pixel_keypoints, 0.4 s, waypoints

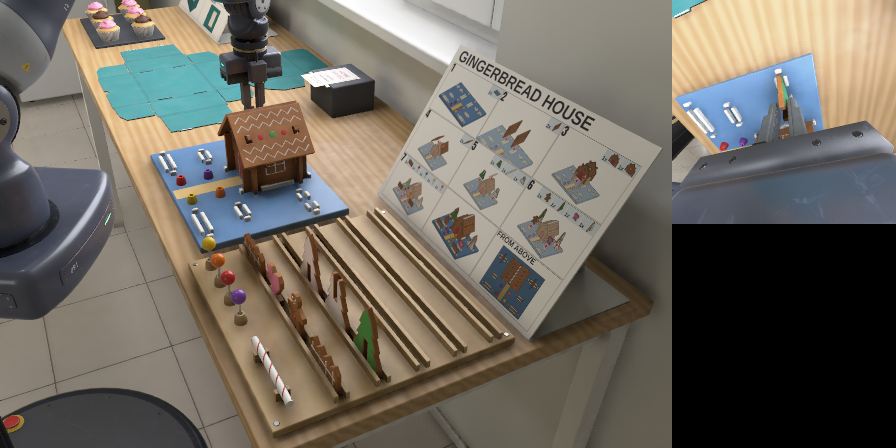R -165 -226 1294, -1 83 56, 89 -24 37, 14. Base. Camera 620, 1 -83 -57

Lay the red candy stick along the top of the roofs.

R412199454406295455426290458 B500500500
